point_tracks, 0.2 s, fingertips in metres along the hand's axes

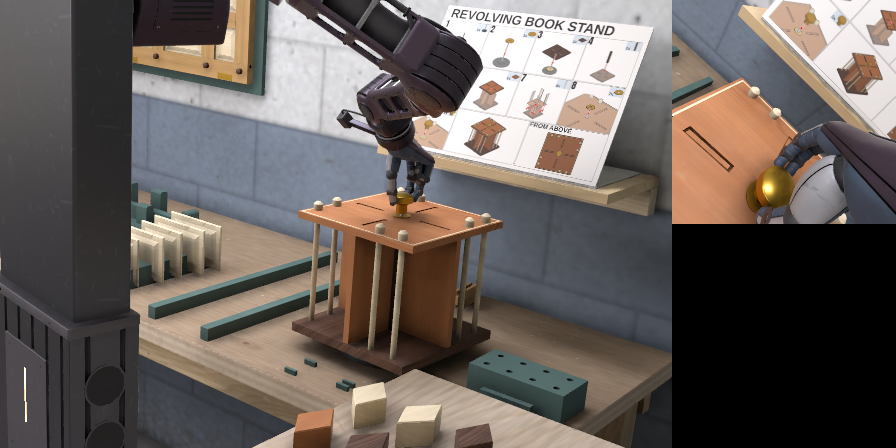R 114 -47 1716, -6 96 27, 64 -16 75, 37, tips 13 14 104, 20 64 105, 6 64 105, -8 35 47, -18 35 43. Base. Camera 696, 6 -96 -27
0: (407.7, 125.8, 1.684)
1: (391.8, 197.9, 1.694)
2: (411.8, 193.1, 1.737)
3 thumb: (0.013, 0.014, 0.104)
4 index: (0.020, 0.064, 0.105)
5 middle: (0.006, 0.064, 0.105)
6 ring: (-0.008, 0.035, 0.047)
7 little: (-0.018, 0.035, 0.043)
base: (0.000, 0.000, 0.000)

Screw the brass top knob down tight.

0: (407.4, 126.0, 1.682)
1: (399.2, 199.7, 1.686)
2: (404.2, 191.8, 1.743)
3 thumb: (0.013, 0.013, 0.104)
4 index: (0.020, 0.065, 0.105)
5 middle: (0.006, 0.066, 0.105)
6 ring: (-0.008, 0.035, 0.048)
7 little: (-0.018, 0.035, 0.044)
